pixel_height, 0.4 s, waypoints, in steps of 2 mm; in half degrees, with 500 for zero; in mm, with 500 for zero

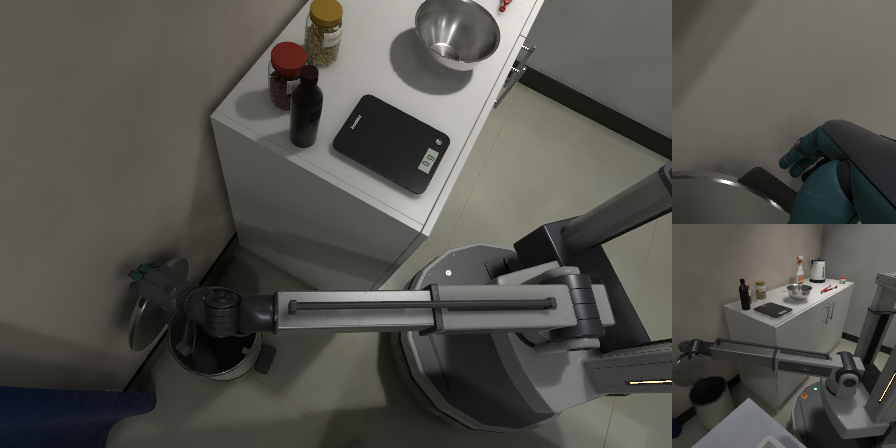R -286 982 218, -40 90 19, -81 -44 39, 60, tips 15 10 121, 21 85 123, 4 85 123, -12 86 119, -27 86 105. Camera 1596, 12 92 38, 99 -13 0

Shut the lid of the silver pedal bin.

R151293299500500500501t500500500m500500500r500500500l500500500
